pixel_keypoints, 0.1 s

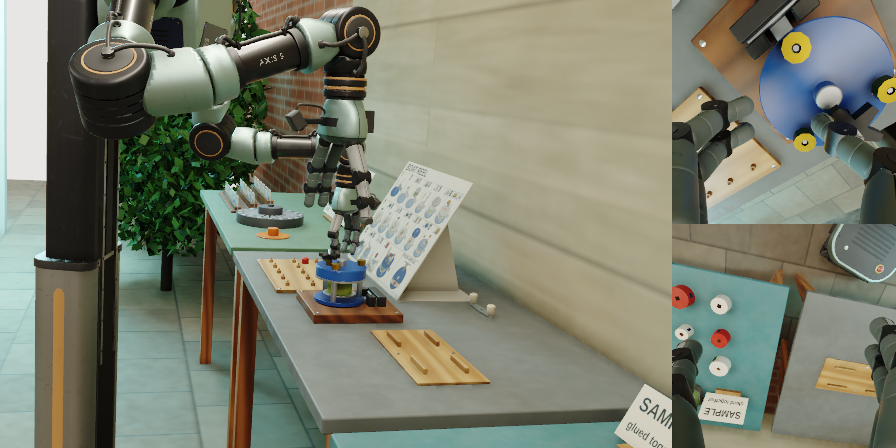R 5 -27 1120, -4 98 18, -47 -18 87, 126, tips 0 -75 146, 12 74 147, -12 74 147. L 15 59 1858, -8 98 17, -45 12 -89, 44, tips 0 30 145, 12 -31 147, -12 -31 147. Base. Camera 519, 7 -98 -18

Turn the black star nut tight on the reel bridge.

R506343499528484499479460499t500500500i500500500m500500500 L510462491502542489511534494t500500500i500500500m500500500 B500500500
